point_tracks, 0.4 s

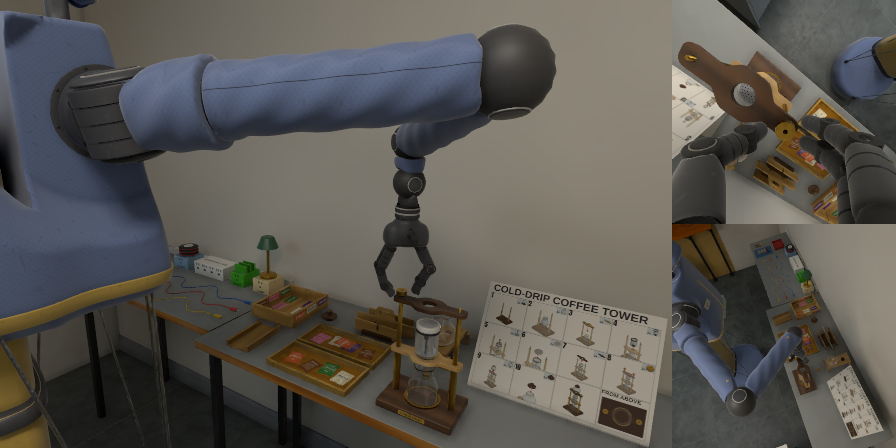R 168 157 1098, -2 97 25, -100 -1 -3, 42, tips 0 -33 177, 15 31 178, -15 32 178. Base. Camera 735, 2 -97 -25
0: (404.7, 239.6, 1.068)
1: (414.3, 285.5, 1.099)
2: (389.6, 285.3, 1.097)
3: (0.000, -0.033, 0.177)
4: (0.015, 0.031, 0.178)
5: (-0.015, 0.032, 0.178)
base: (0.000, 0.000, 0.000)

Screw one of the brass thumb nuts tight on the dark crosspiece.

0: (404.6, 239.5, 1.070)
1: (409.0, 282.0, 1.122)
2: (394.2, 288.6, 1.078)
3: (0.000, -0.033, 0.176)
4: (0.015, 0.032, 0.178)
